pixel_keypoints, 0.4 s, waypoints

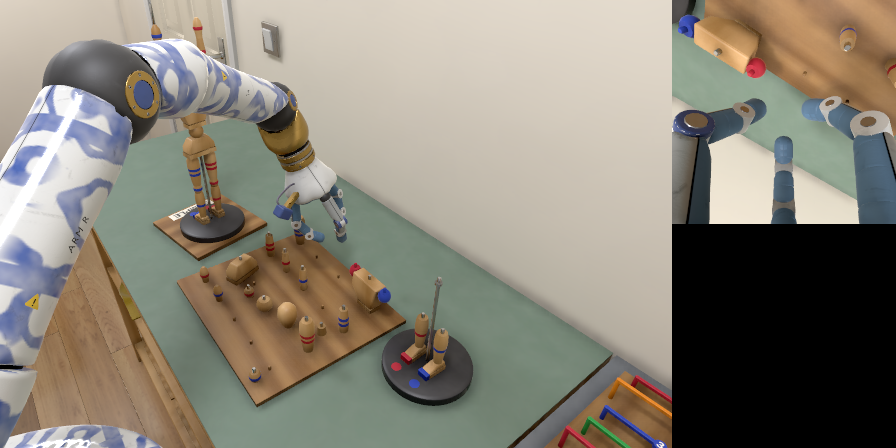R -6 11 869, 36 76 54, -53 -31 79, 36, tips 0 -26 147, 22 13 147, -22 12 146. Base. Camera 624, -1 -83 -56

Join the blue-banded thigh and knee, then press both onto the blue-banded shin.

R464426510499500535475494518t500500500i500500500m500500500 B500500500
